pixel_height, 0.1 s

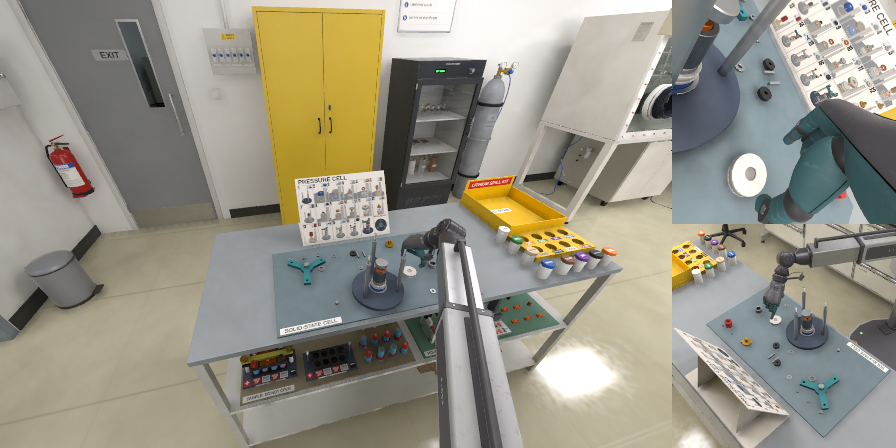R 287 676 740, 11 99 12, -68 -1 73, 39, tips 15 6 122, 15 87 123, 6 34 83, -8 30 72, -18 30 65. Base. Camera 757, 0 57 82, 100 0 0

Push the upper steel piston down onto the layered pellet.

R410258084500500500501t500501500i500501500m500502502r499501504l500502504 B500500500
